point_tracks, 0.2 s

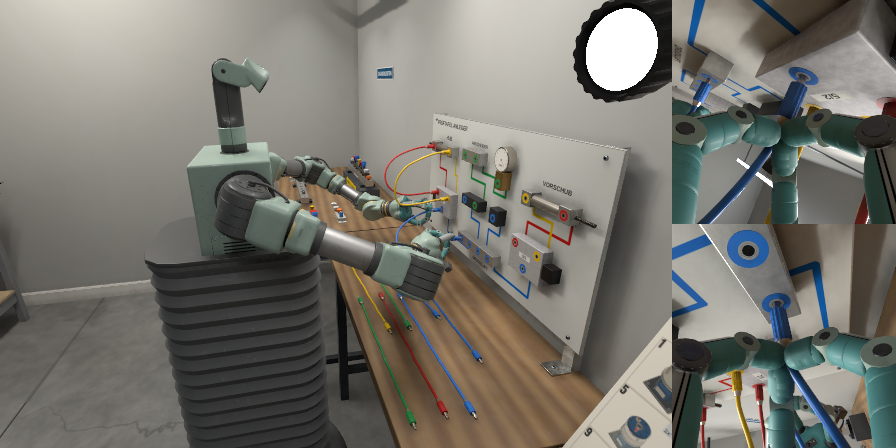R 346 45 1196, 77 -24 59, -46 43 78, 1, tips 0 -7 135, 9 4 132, -8 2 130. L 321 -49 1314, 77 4 -64, 51 -63 58, 0, tips 0 6 134, 8 -7 134, -6 -3 133. Base. Camera 610, -4 -93 -35
0: (422.1, 248.3, 1.125)
1: (449.2, 236.0, 1.187)
2: (444.5, 238.8, 1.204)
3: (0.000, -0.007, 0.135)
4: (0.009, 0.004, 0.132)
5: (-0.008, 0.002, 0.130)
10: (398.6, 208.0, 1.390)
11: (430.6, 206.9, 1.320)
12: (428.4, 210.5, 1.308)
13: (0.000, 0.006, 0.134)
14: (0.008, -0.007, 0.134)
15: (-0.006, -0.003, 0.133)
base: (0.000, 0.000, 0.000)

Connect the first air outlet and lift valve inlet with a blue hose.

0: (429.5, 248.7, 1.124)
1: (458.6, 235.3, 1.179)
2: (449.6, 240.4, 1.210)
3: (0.000, 0.014, 0.113)
4: (-0.018, -0.010, 0.105)
5: (0.017, -0.009, 0.106)
10: (403.6, 207.8, 1.397)
11: (437.0, 204.6, 1.334)
12: (432.3, 212.5, 1.309)
13: (0.000, -0.015, 0.113)
14: (-0.020, 0.012, 0.103)
15: (0.019, 0.011, 0.104)
